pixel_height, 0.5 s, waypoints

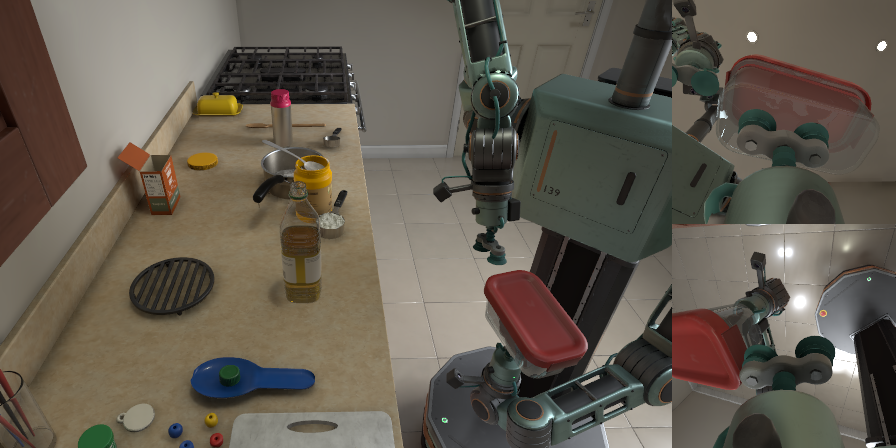R 274 523 645, 7 95 -30, -25 31 92, 40. L 302 600 528, -1 -100 -3, 25 3 -97, 0. Camera 719, 0 58 82, 100 0 0

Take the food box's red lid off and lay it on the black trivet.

R511260224517500505500 L516334118500500500500
